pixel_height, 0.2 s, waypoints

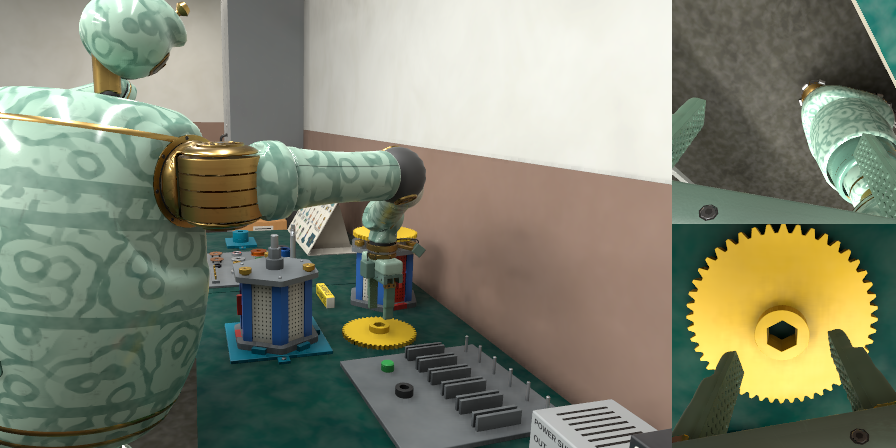R 105 423 1134, 0 100 0, 39 0 -92, 64. L -515 164 1276, -1 100 0, 83 1 -55, 110. Base. Camera 487, 0 20 98, 100 -1 0

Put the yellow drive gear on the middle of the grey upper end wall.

R379312051 L120181322 B500500500
